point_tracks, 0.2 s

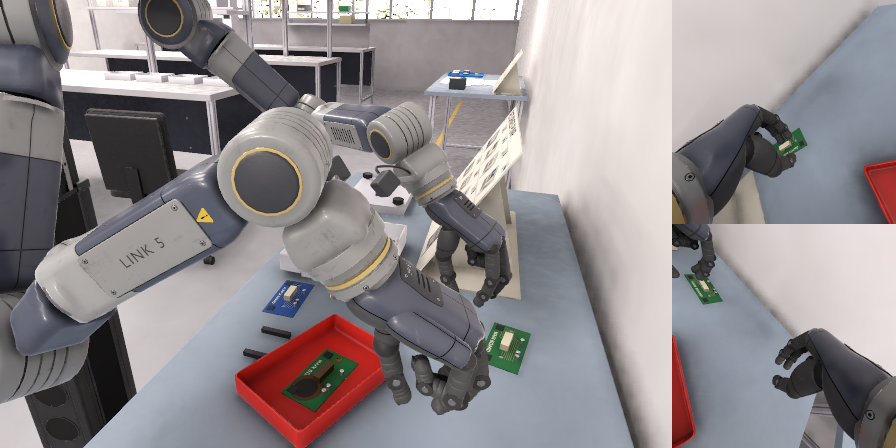R 75 146 392, -1 91 42, 100 4 -6, 16, tips 15 32 125, 24 62 125, 6 62 125, -10 40 66, -22 39 59. L 182 92 620, 4 92 39, -85 -18 49, 22, tips 15 -28 124, 23 -66 126, 6 -65 125, -10 -40 66, -22 -39 60. Base. Camera 447, 1 -91 -42
0: (434.1, 271.6, 0.342)
1: (399.9, 388.6, 0.393)
2: (440.8, 391.0, 0.391)
3: (0.015, 0.032, 0.125)
4: (0.024, 0.062, 0.125)
5: (0.006, 0.062, 0.125)
6: (-0.010, 0.040, 0.066)
7: (-0.022, 0.039, 0.059)
10: (473.6, 209.1, 0.573)
11: (451.3, 285.9, 0.630)
12: (481.5, 293.5, 0.609)
13: (0.015, -0.028, 0.124)
14: (0.023, -0.066, 0.126)
15: (0.006, -0.065, 0.125)
16: (-0.010, -0.040, 0.066)
17: (-0.022, -0.039, 0.060)
base: (0.000, 0.000, 0.000)

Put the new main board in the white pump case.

0: (435.9, 273.2, 0.341)
1: (401.3, 390.0, 0.392)
2: (442.1, 392.5, 0.390)
4: (0.024, 0.061, 0.125)
7: (-0.021, 0.039, 0.059)
10: (511.3, 209.2, 0.581)
11: (485.8, 285.0, 0.638)
12: (516.6, 292.6, 0.618)
13: (0.015, -0.029, 0.124)
14: (0.024, -0.065, 0.125)
15: (0.006, -0.065, 0.126)
16: (-0.010, -0.041, 0.066)
17: (-0.021, -0.039, 0.060)
